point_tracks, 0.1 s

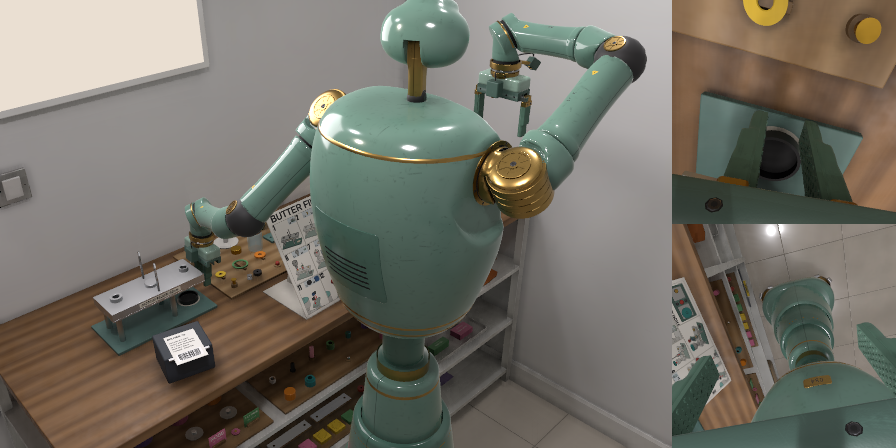R 384 -233 1583, 3 88 48, 67 34 -66, 110. L -377 156 1922, -7 87 48, 69 39 -61, 27. Base. Camera 1113, -3 -87 -48
0: (503.6, 73.4, 1.525)
1: (476.3, 117.0, 1.626)
2: (522.5, 130.6, 1.541)
10: (201.1, 241.4, 1.864)
11: (207.1, 281.3, 1.908)
12: (197.7, 274.1, 1.936)
base: (0.000, 0.000, 0.000)

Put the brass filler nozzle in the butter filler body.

0: (503.6, 73.3, 1.526)
1: (476.3, 117.0, 1.626)
2: (522.5, 130.6, 1.541)
10: (203.1, 234.4, 1.858)
11: (210.9, 274.1, 1.903)
12: (198.7, 268.6, 1.926)
